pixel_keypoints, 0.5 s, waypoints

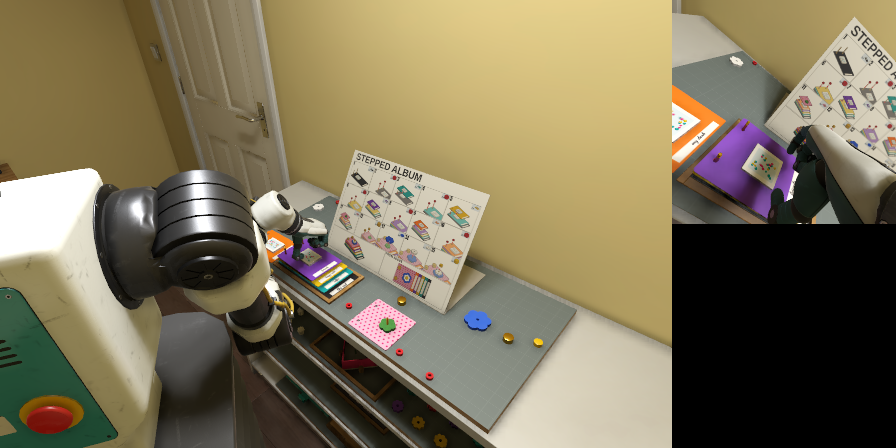R -68 77 1113, 8 83 56, 70 -44 55, 34, tips 15 13 111, 15 81 112, 6 44 73, -10 42 62, -22 41 57. Base. Camera 1558, -8 -83 -56

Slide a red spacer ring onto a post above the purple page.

R509549381509619377516593400t500500499i500500500m500500501r500498503l501499503 B500500500
